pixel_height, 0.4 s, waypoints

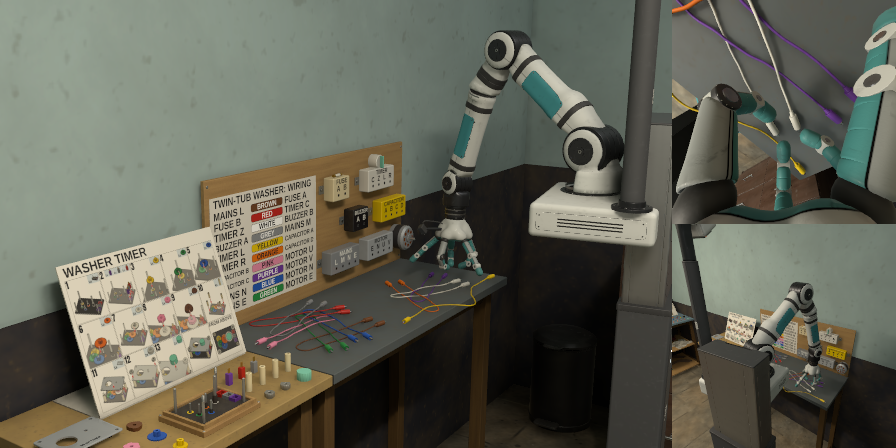R 338 670 2347, -4 100 -5, 63 6 77, 40, tips 0 -28 132, 113 -37 129, 17 23 133, -17 22 133, -113 -37 129. Base. Camera 721, 0 22 97, 100 0 0

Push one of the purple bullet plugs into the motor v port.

R450268049500500500499t500499500i501500500m500499499r500500500l500499500 B500500500
